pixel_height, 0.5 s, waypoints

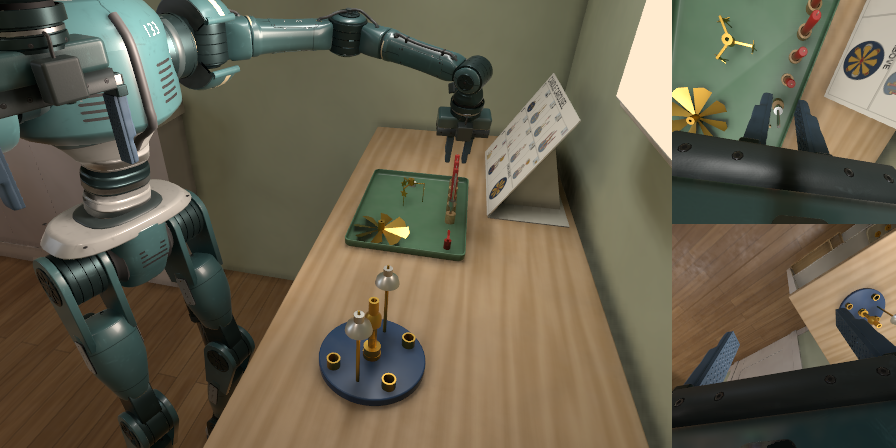R -265 194 415, 0 100 0, 56 0 83, 110. L 276 434 986, 2 96 27, 99 2 -13, 27. Base. Camera 598, -1 53 85, 100 1 0

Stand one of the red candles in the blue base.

R073170404 L458159144498517499500 B500500500
